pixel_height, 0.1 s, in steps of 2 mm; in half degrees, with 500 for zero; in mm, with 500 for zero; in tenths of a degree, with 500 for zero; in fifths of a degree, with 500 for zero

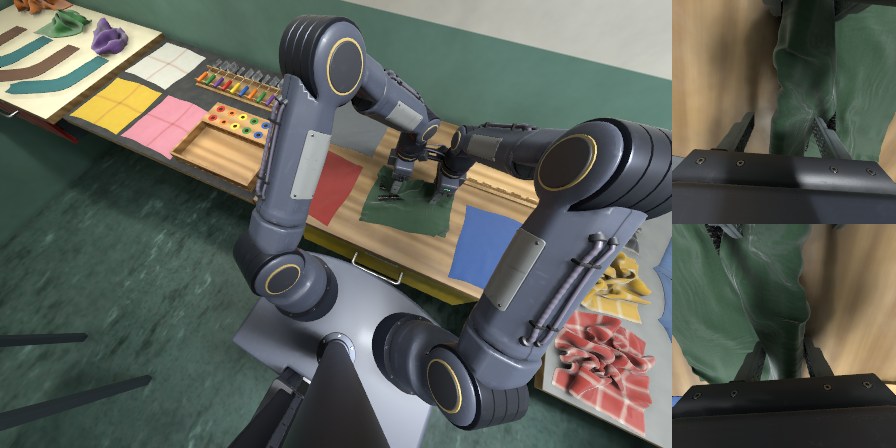R 310 626 382, 0 100 0, 27 0 96, 47. L 195 616 428, 0 100 -2, -28 -2 -96, 75. Base. Head 30 66. Camera 1464, 0 91 40, 100 0 0

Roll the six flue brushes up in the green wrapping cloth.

R433193418500501500497 L395181418502500500499 B500500500
